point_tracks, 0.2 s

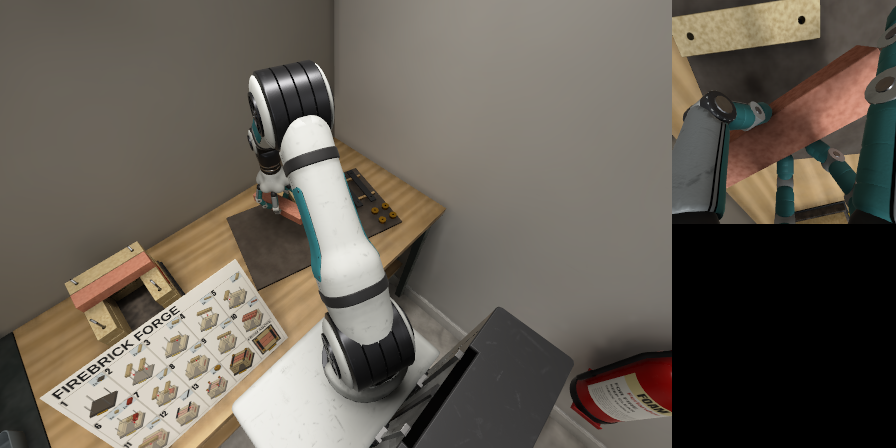R -187 -71 993, 1 60 80, -53 68 -51, 46, tips 0 -32 145, 111 -36 131, 17 26 145, -17 26 146, -112 -37 130. Base. Camera 900, 0 -61 -80
0: (271.9, 174.6, 0.897)
1: (284.4, 195.0, 1.010)
2: (271.8, 207.9, 0.976)
3: (0.000, -0.032, 0.145)
4: (0.111, -0.036, 0.131)
5: (0.017, 0.026, 0.145)
6: (-0.017, 0.026, 0.146)
7: (-0.112, -0.037, 0.130)
base: (0.000, 0.000, 0.000)

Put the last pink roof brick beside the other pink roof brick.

0: (255.3, 179.6, 0.866)
1: (267.3, 201.4, 0.975)
2: (258.7, 212.7, 0.947)
3: (0.000, 0.000, 0.127)
5: (0.004, 0.002, 0.131)
6: (-0.004, 0.000, 0.131)
7: (-0.111, -0.037, 0.130)
